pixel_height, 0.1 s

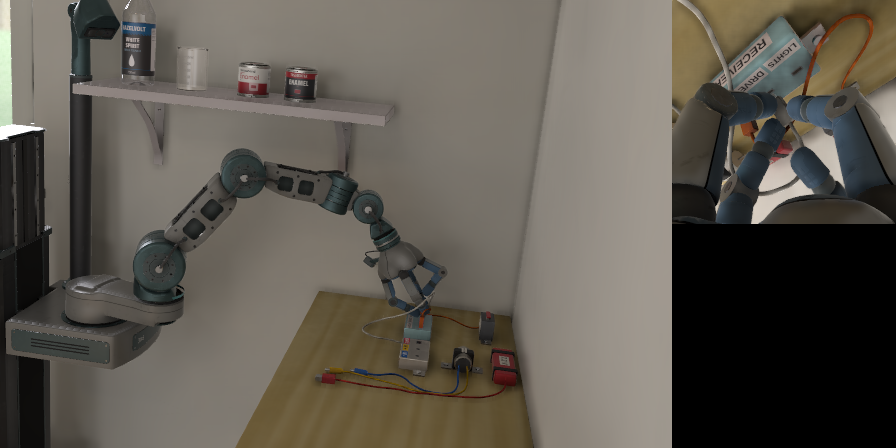R 252 612 1669, 56 82 -8, 83 -56 -3, 23, tips 0 -21 158, 17 0 158, 0 21 124, -12 0 158. Base. Camera 678, 2 25 97, 100 -9 0

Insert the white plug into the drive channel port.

R422306063499501499501t500500500i493500497m500500500r508500496 B500500500
